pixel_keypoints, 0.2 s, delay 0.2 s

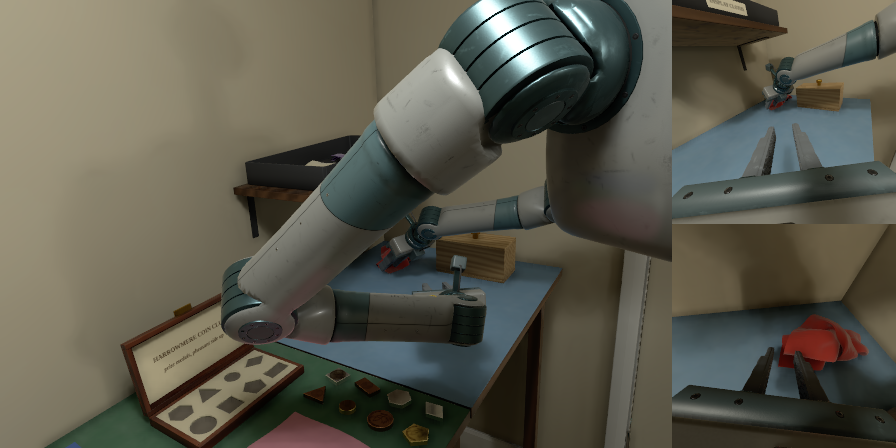R 160 121 1467, -34 48 81, 84 -23 49, 37. L 216 141 1053, 4 -6 100, 100 -7 -4, 31. Base. Camera 589, -8 -95 -30

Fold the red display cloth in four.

R569536504 L608613500 B500500500
